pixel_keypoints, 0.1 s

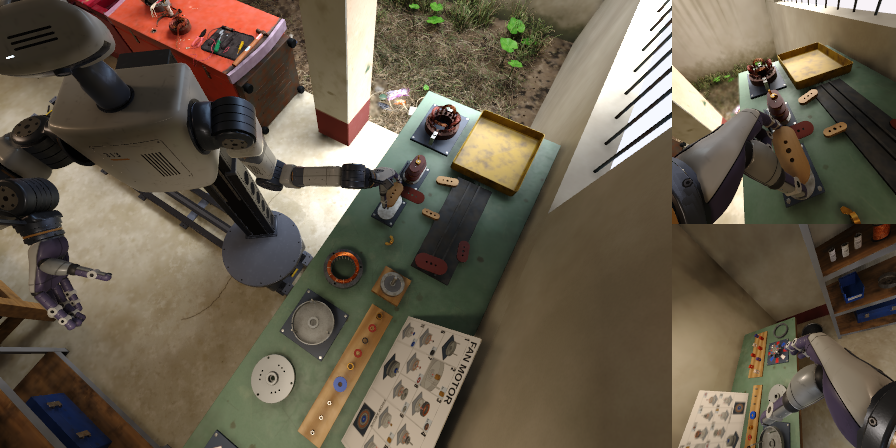R -486 148 600, 79 58 19, -60 80 5, 96, tips 15 -12 123, 21 106 124, 4 106 125, -13 107 122, -28 104 102. L 194 -108 1062, 39 56 73, -53 79 -31, 66, tips 15 9 124, 15 -101 125, 6 -45 63, -10 -43 56, -22 -42 51. Base. Camera 1082, -5 -38 -92

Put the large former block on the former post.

R193560500 L545417502550464504559441499t501471503i501528502m500500500r500501500l500500500 B500500500
